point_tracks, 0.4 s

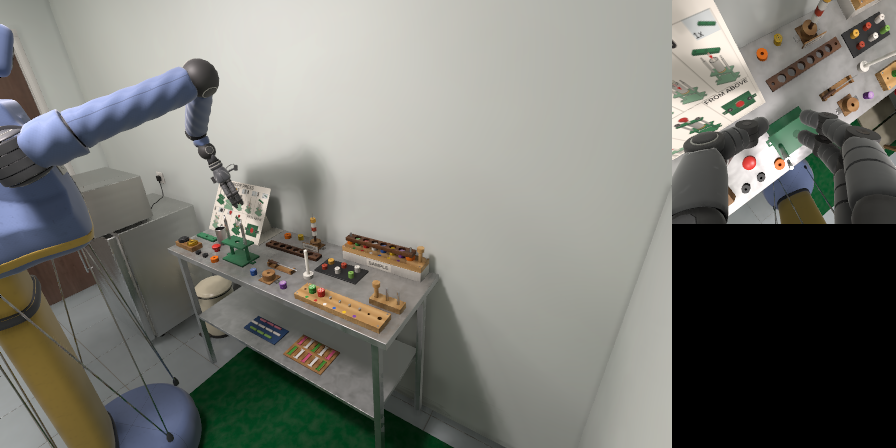R -471 -109 1663, 42 84 35, 29 24 -93, 39, tips 0 -31 176, 15 30 178, -15 30 178. Base. Camera 1702, -8 -90 -43
0: (223.0, 178.0, 1.621)
1: (236.2, 199.1, 1.690)
2: (236.6, 201.2, 1.635)
3: (0.000, -0.031, 0.176)
4: (0.015, 0.030, 0.178)
5: (-0.015, 0.030, 0.178)
base: (0.000, 0.000, 0.000)

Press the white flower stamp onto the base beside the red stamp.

0: (218.5, 182.0, 1.689)
1: (230.0, 202.3, 1.761)
2: (230.9, 204.7, 1.708)
3: (0.000, -0.032, 0.176)
